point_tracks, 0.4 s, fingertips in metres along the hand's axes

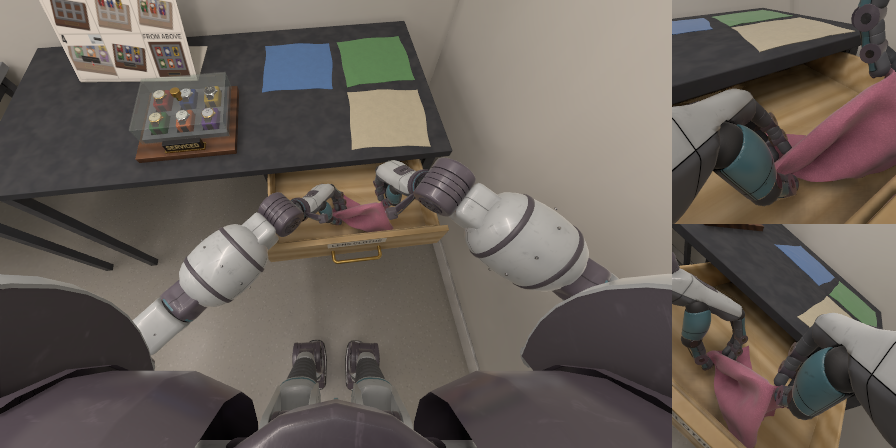R 135 -70 742, 0 40 92, -37 -85 37, 0, tips 21 50 151, 29 68 153, 6 66 153. L 10 -33 859, 47 43 77, -17 90 -40, 30, tips 21 -33 153, 30 -83 155, 6 -83 155. Base. Head 0 66. Camera 1522, 0 -41 -91
0: (393.2, 172.5, 0.632)
1: (386.0, 200.6, 0.738)
2: (382.9, 194.6, 0.745)
3 thumb: (0.021, 0.050, 0.151)
4 index: (0.029, 0.068, 0.153)
5 middle: (0.006, 0.066, 0.153)
10: (318.6, 193.1, 0.766)
11: (336.7, 219.5, 0.849)
12: (339.3, 205.6, 0.869)
13 thumb: (0.021, -0.033, 0.153)
14 index: (0.030, -0.083, 0.155)
15 middle: (0.006, -0.083, 0.155)
base: (0.000, 0.000, 0.000)
head: (0.000, 1.150)

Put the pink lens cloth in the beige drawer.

0: (393.2, 172.5, 0.631)
1: (386.1, 200.6, 0.738)
2: (382.9, 194.6, 0.745)
3 thumb: (0.023, 0.063, 0.147)
4 index: (0.029, 0.058, 0.149)
5 middle: (0.007, 0.064, 0.151)
10: (318.6, 193.1, 0.766)
11: (336.9, 218.7, 0.850)
12: (339.2, 206.4, 0.868)
13 thumb: (0.021, -0.036, 0.153)
14 index: (0.030, -0.080, 0.155)
15 middle: (0.006, -0.080, 0.154)
head: (-0.003, 1.151)
